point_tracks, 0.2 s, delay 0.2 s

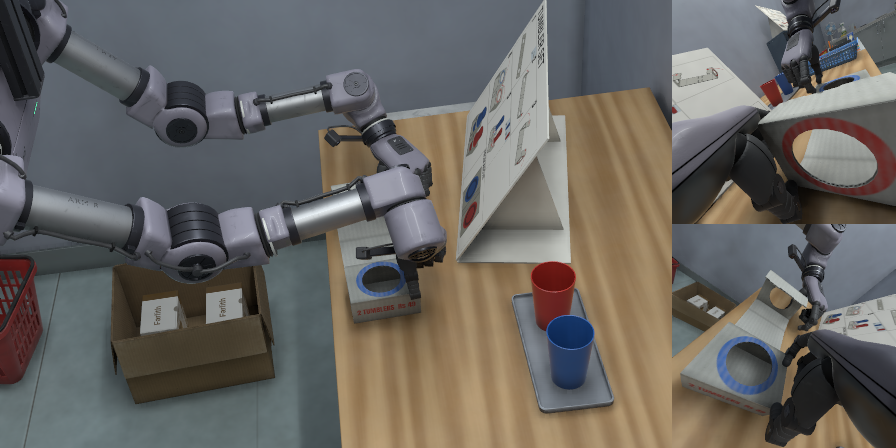R 127 89 1708, 12 75 65, 5 -66 75, 33, tips 15 13 111, 24 79 112, 5 44 74, -11 40 66, -27 37 59. L 124 -20 1874, 15 93 33, -61 -17 77, 34, tips 14 -12 112, 24 -80 112, 5 -43 74, -11 -40 66, -27 -38 59. Base. Camera 1253, -12 -75 -66
0: (407.4, 222.0, 1.631)
1: (413.3, 288.9, 1.688)
2: (413.0, 266.2, 1.729)
3: (0.015, 0.013, 0.111)
4: (0.024, 0.079, 0.112)
5: (0.005, 0.044, 0.074)
6: (-0.011, 0.040, 0.066)
7: (-0.027, 0.037, 0.059)
10: (395.3, 148.0, 1.835)
11: (394.4, 209.6, 1.895)
12: (414.4, 214.6, 1.853)
13: (0.014, -0.012, 0.112)
14: (0.024, -0.080, 0.112)
15: (0.005, -0.043, 0.074)
16: (-0.011, -0.040, 0.066)
17: (-0.027, -0.038, 0.059)
base: (0.000, 0.000, 0.000)

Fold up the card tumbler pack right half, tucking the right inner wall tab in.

0: (405.9, 226.0, 1.637)
1: (411.8, 294.1, 1.692)
2: (411.6, 270.0, 1.735)
4: (0.025, 0.087, 0.115)
6: (-0.011, 0.040, 0.065)
7: (-0.027, 0.038, 0.059)
10: (395.5, 143.7, 1.806)
11: (394.6, 206.6, 1.866)
12: (414.7, 211.5, 1.824)
13: (0.017, -0.014, 0.111)
14: (0.024, -0.080, 0.113)
